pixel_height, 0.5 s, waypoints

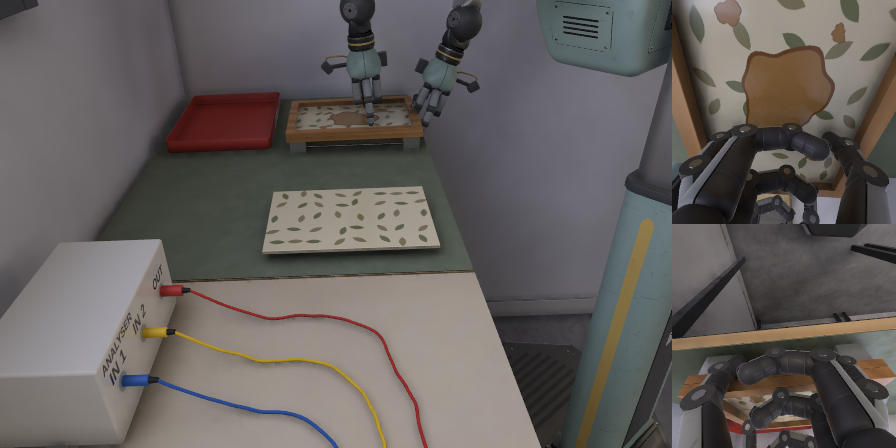R 180 468 1234, -39 92 -3, 0 -3 -100, 90, tips 0 -55 145, 23 -22 97, 0 53 147, -23 -22 97. L 60 443 1238, 10 100 0, -3 0 100, 89, tips 0 53 144, 23 22 98, 0 -54 147, -23 22 98. Base. Camera 497, -2 52 85, 100 4 0

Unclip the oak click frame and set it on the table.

R419116033500500501501t500500500i500500500m500501500r500500500 L367112047497501499501t500501501i500500500m500501500r500500500 B500500500
